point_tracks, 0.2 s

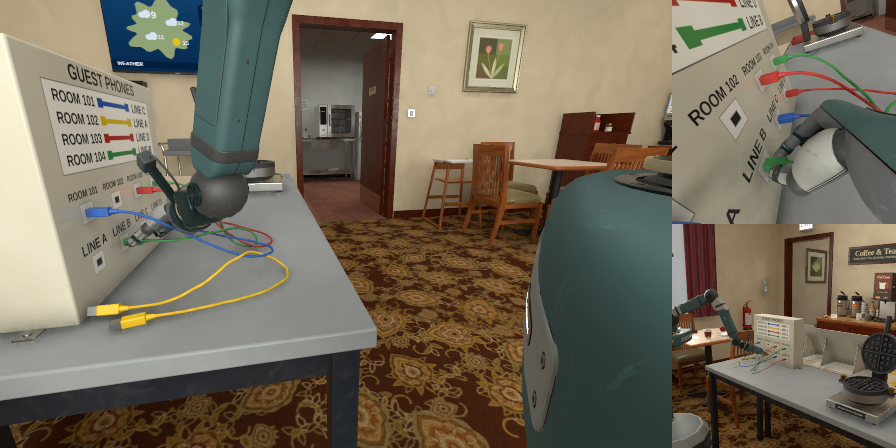R -348 25 548, -86 51 7, -4 -21 98, 0, tips 13 36 123, 16 58 126, 7 45 63. Base. Camera 1023, 0 -96 -28
0: (192.7, 201.7, 0.539)
1: (133.0, 238.4, 0.538)
2: (139.6, 235.6, 0.557)
3: (0.013, 0.036, 0.123)
4: (0.016, 0.058, 0.126)
5: (0.007, 0.045, 0.063)
base: (0.000, 0.000, 0.000)

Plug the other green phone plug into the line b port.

0: (185.5, 202.2, 0.537)
1: (125.1, 239.0, 0.535)
2: (131.9, 236.1, 0.554)
3: (0.020, 0.068, 0.107)
4: (0.023, 0.022, 0.105)
5: (0.006, 0.045, 0.063)
